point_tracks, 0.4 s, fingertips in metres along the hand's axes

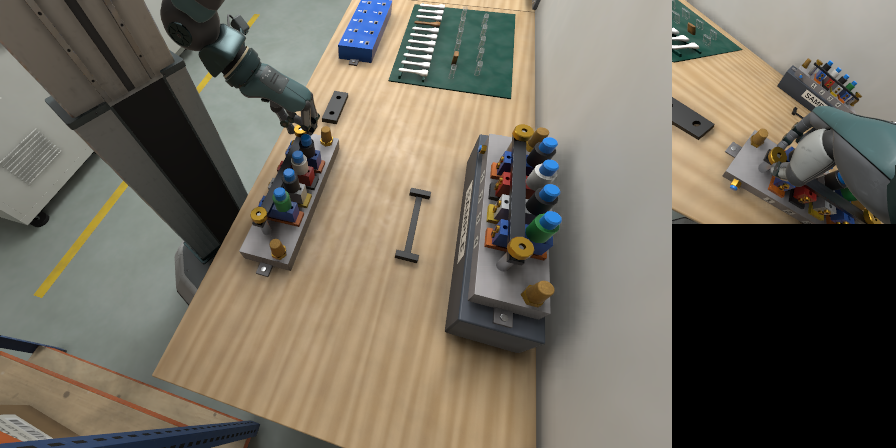R -69 -184 614, 11 41 91, 93 27 -23, 10, tips 11 30 124, 17 65 125, 7 45 63. Base. Camera 524, -5 -50 -86
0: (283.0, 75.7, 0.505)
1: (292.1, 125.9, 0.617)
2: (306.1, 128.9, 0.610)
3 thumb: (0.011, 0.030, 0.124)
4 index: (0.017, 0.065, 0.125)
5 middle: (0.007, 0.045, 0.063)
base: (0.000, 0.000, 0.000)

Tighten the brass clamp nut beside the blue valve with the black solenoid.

0: (282.9, 76.0, 0.505)
1: (292.3, 126.2, 0.617)
2: (305.9, 129.2, 0.610)
3 thumb: (0.011, 0.029, 0.124)
4 index: (0.017, 0.066, 0.125)
base: (0.000, 0.000, 0.001)
